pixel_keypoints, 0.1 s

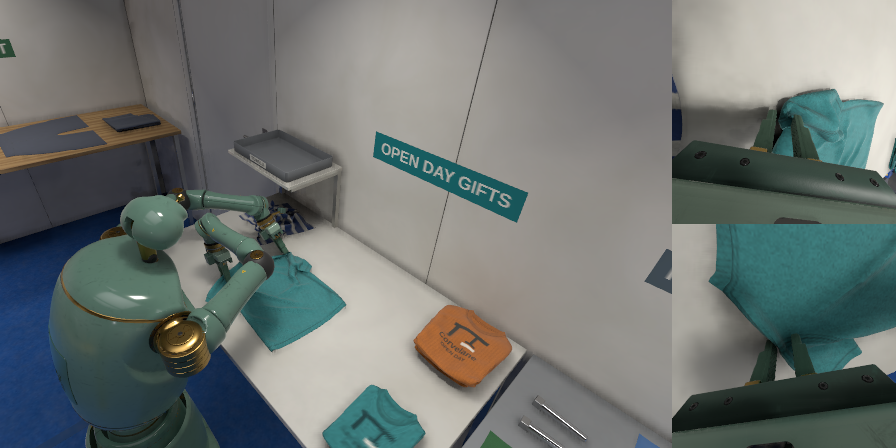R -401 190 1407, 14 87 47, 64 28 -72, 22. L -209 103 1544, 46 83 31, 46 7 -89, 22. Base. Camera 997, 5 -82 -56

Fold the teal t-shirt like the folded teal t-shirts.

R380529490386566495393574490 L431496490449534492443530498 B500500500
